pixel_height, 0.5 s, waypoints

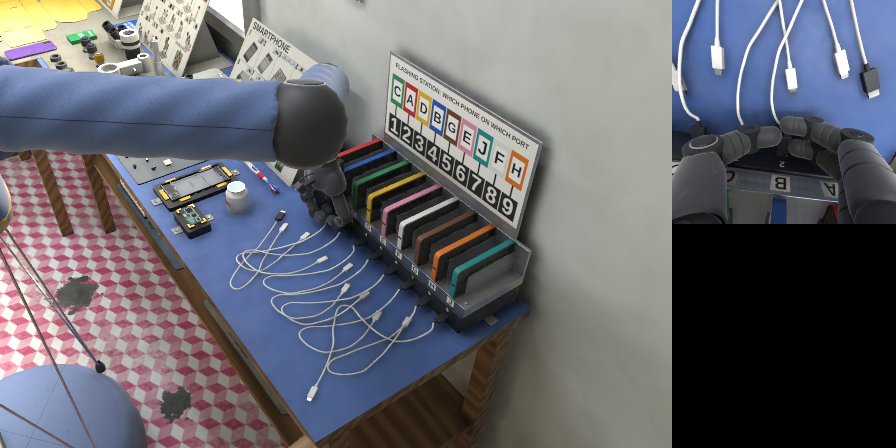R -5 979 1131, 5 100 2, -64 2 77, 2, tips 0 -14 159, 15 4 159, -15 16 161. Base. Camera 1001, 1 66 75, 100 -1 0

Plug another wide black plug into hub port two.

R330218022500501500498t500516490i500491494m500483492 B500500500
